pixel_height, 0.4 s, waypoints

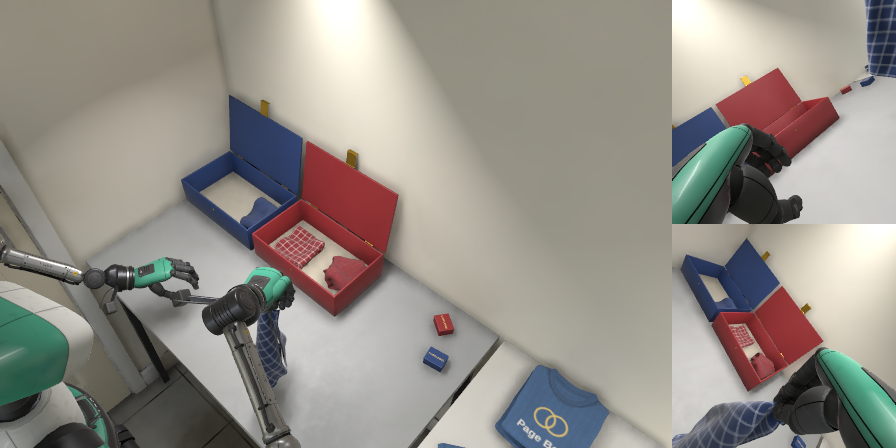R -140 845 586, 11 98 16, 23 -18 96, 0, tips 13 41 125, 17 52 126, 4 48 126, -12 47 122, -27 49 109. L -398 1094 803, 54 83 10, -77 54 -35, 36, tips 15 -22 124, 21 -72 126, 4 -73 125, -13 -72 122, -28 -75 109. Base. Camera 1205, -1 73 69, 100 1 0

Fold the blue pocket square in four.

R272300361494504486500t505525489i502484494m501493497r500501500l500500500 L192290119483498493501t500500500i500500500m500500500r500500500l500500500 B500500500
